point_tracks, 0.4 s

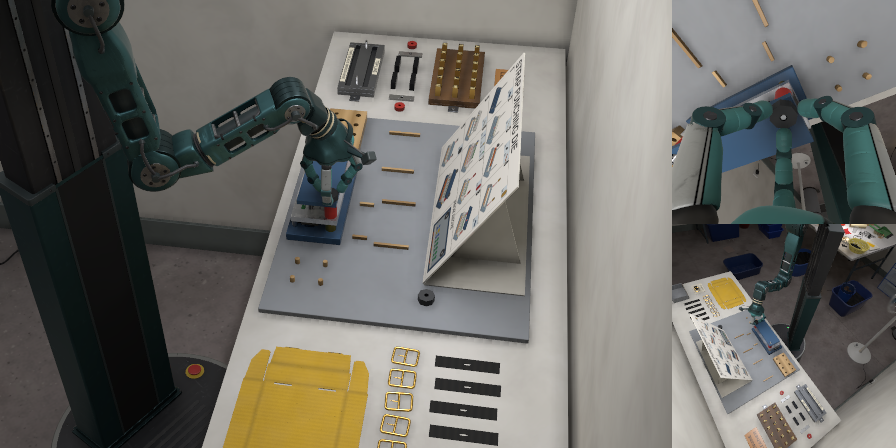R -12 -65 1880, 2 74 67, -91 29 -29, 30, tips 0 -23 150, 22 13 151, -19 11 150. Base. Camera 1358, -2 -73 -68
0: (327.6, 139.7, 1.799)
1: (340.8, 185.6, 1.887)
2: (317.0, 192.8, 1.873)
3: (0.000, -0.023, 0.150)
4: (0.022, 0.013, 0.151)
5: (-0.019, 0.011, 0.150)
base: (0.000, 0.000, 0.000)

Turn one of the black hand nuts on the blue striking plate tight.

0: (336.7, 135.3, 1.764)
1: (350.7, 182.3, 1.853)
2: (324.7, 189.7, 1.838)
3: (0.000, -0.025, 0.151)
4: (0.023, 0.014, 0.152)
5: (-0.022, 0.013, 0.152)
